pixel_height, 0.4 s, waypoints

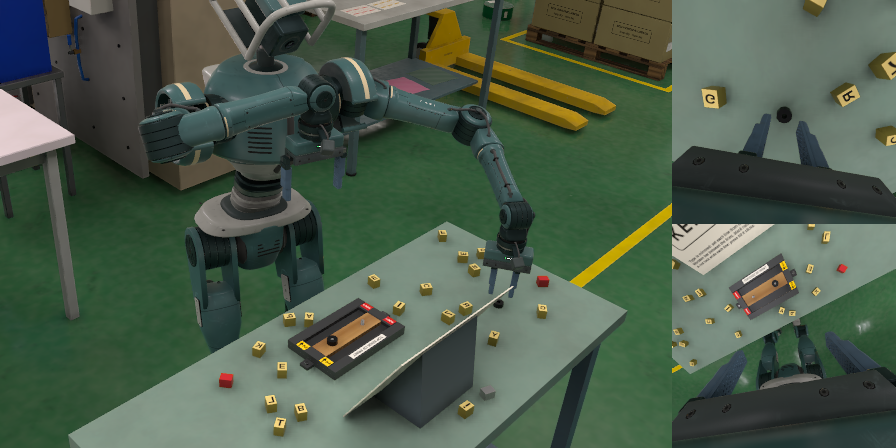R -5 794 1441, 0 100 0, -86 0 -51, 110. L 463 1116 1559, -1 100 -1, -97 0 24, 37. Base. Camera 1163, 3 52 85, 100 -6 0

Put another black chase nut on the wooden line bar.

R312187369 L499299018500501500500 B501501500
